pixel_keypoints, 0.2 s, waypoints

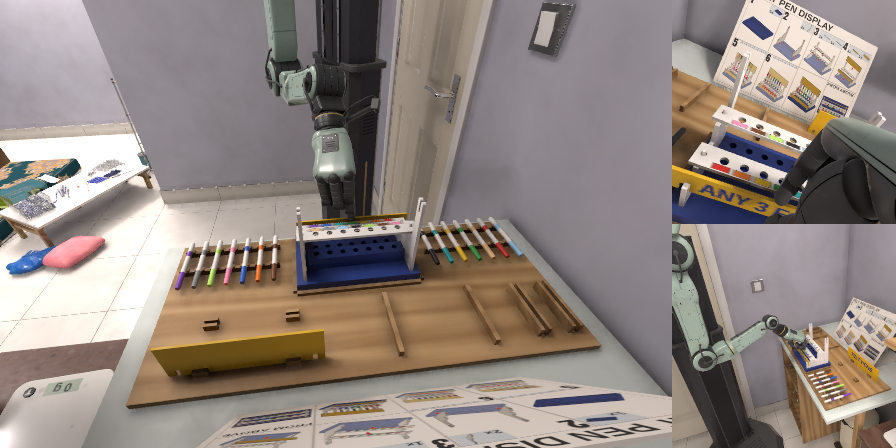R 30 -35 673, 19 81 55, -9 57 -82, 3, tips 20 40 149, 21 72 151, 8 52 90, -13 49 79. Base. Camera 489, -1 -79 -62

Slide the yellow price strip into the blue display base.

R501398502512470506511480498t500500500i500500500m500499500r500500500 B500500500
